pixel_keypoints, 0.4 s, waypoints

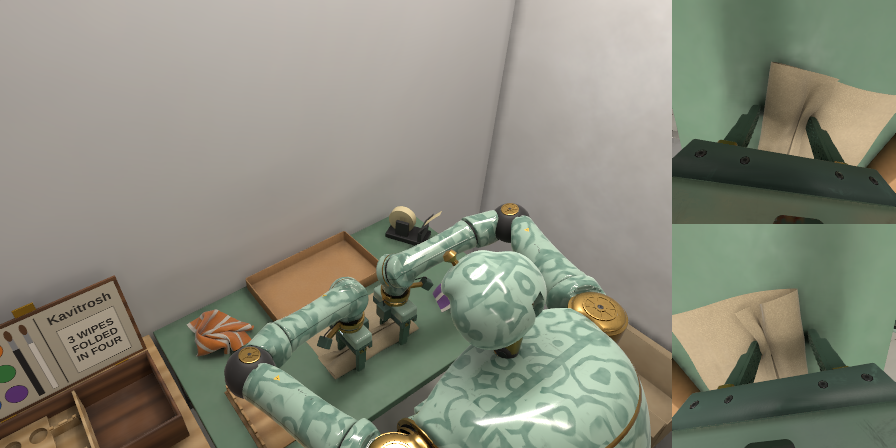R 144 267 1351, 3 77 63, 58 50 -64, 65. L 36 318 1298, 5 77 64, -58 -50 64, 65. Base. Camera 1087, -4 -77 -64

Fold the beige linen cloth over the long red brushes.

R559609499546644497567673501 L513648498506680496524711500 B500500500
